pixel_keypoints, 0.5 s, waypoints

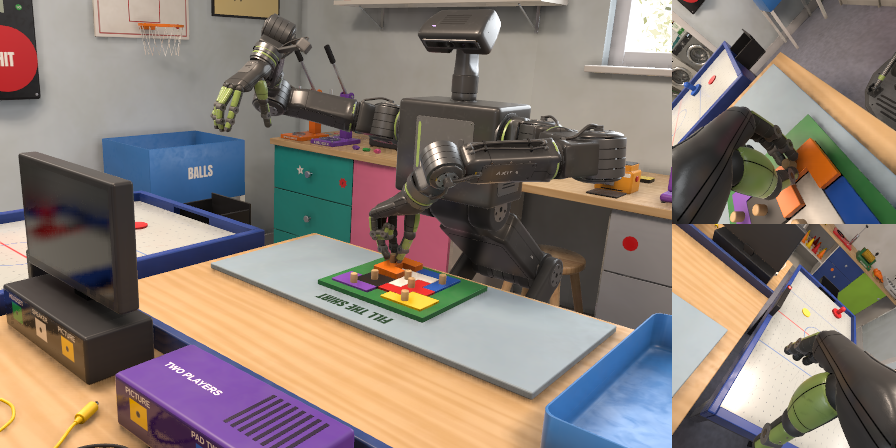R -193 -218 1397, -3 96 27, -67 18 -72, 96, tips 15 -12 123, 21 106 124, 4 106 125, -13 107 122, -28 104 102. L 112 56 1222, -8 95 29, 61 27 -75, 6, tips 15 -35 124, 24 -54 125, 6 -58 125, -10 -41 62, -22 -39 56. Base. Camera 436, 4 -96 -27

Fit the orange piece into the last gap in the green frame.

R411266500 L563457504561549503554545499t500497499i499502499m500502499r500500500l501499499 B500500500
